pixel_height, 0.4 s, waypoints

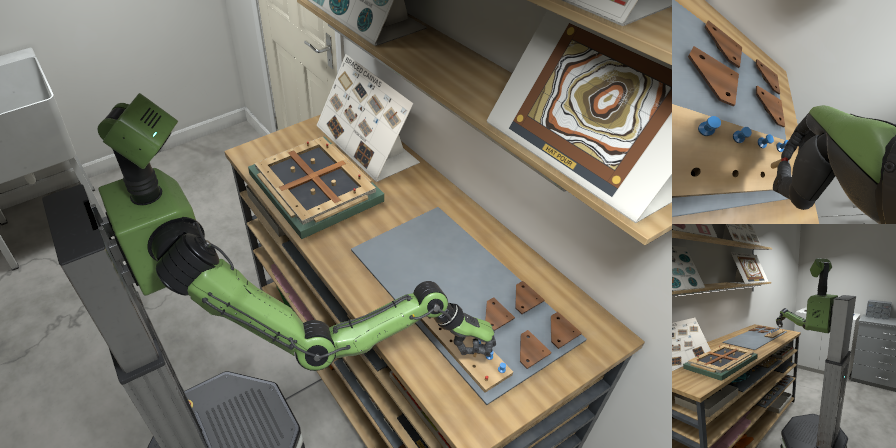R 278 1226 781, 9 96 -27, 100 -8 2, 0, tips 18 36 105, 19 54 108, 6 44 67, -10 41 58. Base. Camera 1294, -4 70 72, 100 6 0

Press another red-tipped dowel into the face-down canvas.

R473317110501481501501t501506496i501493496m500501496r500501497 B500500500
